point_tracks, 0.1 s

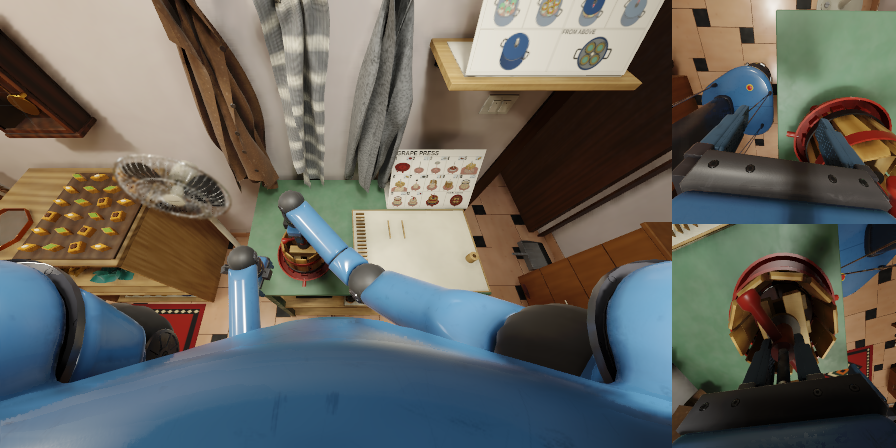R -133 47 859, 0 49 87, -11 87 -49, 30. L -259 205 820, 0 48 88, 17 -86 48, 94. Base. Head 0 61. Camera 990, 0 -49 -87
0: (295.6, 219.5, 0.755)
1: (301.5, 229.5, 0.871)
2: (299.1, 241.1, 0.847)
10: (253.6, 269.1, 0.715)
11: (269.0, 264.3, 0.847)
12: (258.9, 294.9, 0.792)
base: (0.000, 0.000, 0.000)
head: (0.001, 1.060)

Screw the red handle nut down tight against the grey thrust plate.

0: (295.8, 219.5, 0.755)
1: (302.2, 231.4, 0.868)
2: (298.8, 239.1, 0.852)
10: (253.6, 269.1, 0.714)
11: (269.0, 264.3, 0.847)
12: (258.9, 294.9, 0.792)
